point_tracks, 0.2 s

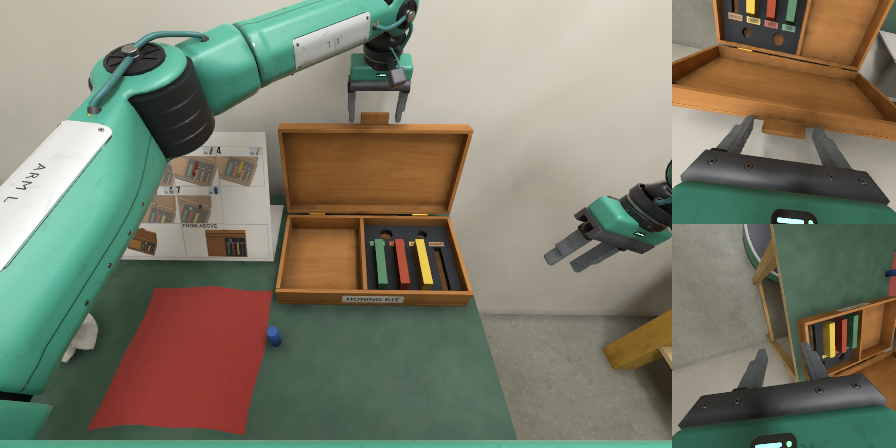R 393 62 536, -34 62 70, -94 -23 -25, 50. L 83 -230 663, 1 53 85, -100 -1 2, 87. Base. Head 0 48. Camera 1435, 0 -66 -75
0: (637.6, 214.5, 0.451)
1: (580.7, 263.6, 0.544)
2: (550.0, 255.3, 0.527)
10: (380.6, 58.9, 0.561)
11: (348.8, 114.0, 0.663)
12: (399.4, 114.2, 0.662)
base: (0.000, 0.000, 0.000)
head: (0.000, 0.846)

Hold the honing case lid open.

0: (637.6, 214.5, 0.451)
1: (580.8, 263.7, 0.545)
2: (550.1, 255.3, 0.527)
10: (380.6, 59.3, 0.561)
11: (348.8, 114.3, 0.664)
12: (399.4, 114.5, 0.662)
